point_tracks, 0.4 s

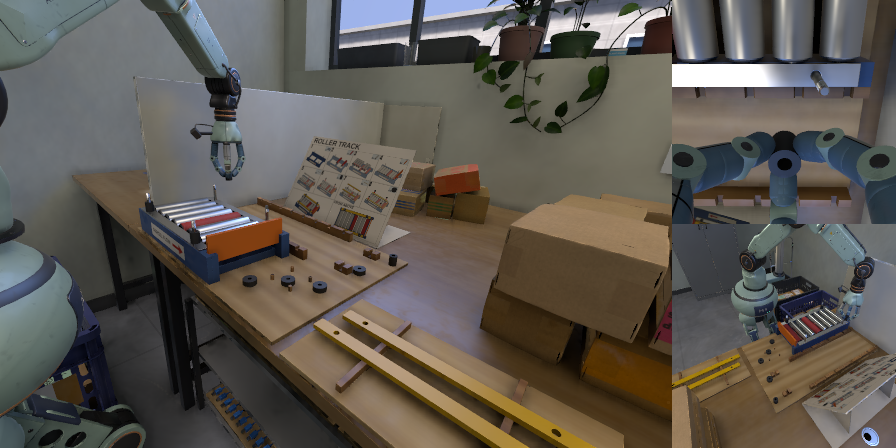R -324 -155 939, -6 94 33, -29 -33 90, 14, tips 0 -15 146, 13 8 146, -13 7 146. Base. Camera 1108, 6 -94 -34
0: (225.2, 130.4, 0.899)
1: (227.5, 172.8, 0.924)
2: (227.8, 170.7, 0.954)
3: (0.000, -0.015, 0.146)
4: (0.013, 0.008, 0.146)
5: (-0.013, 0.007, 0.146)
base: (0.000, 0.000, 0.000)

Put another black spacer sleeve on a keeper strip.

0: (217.7, 130.1, 0.913)
1: (220.3, 171.5, 0.943)
2: (220.6, 170.3, 0.962)
3: (0.000, -0.008, 0.143)
4: (0.002, 0.001, 0.141)
5: (-0.003, 0.003, 0.142)
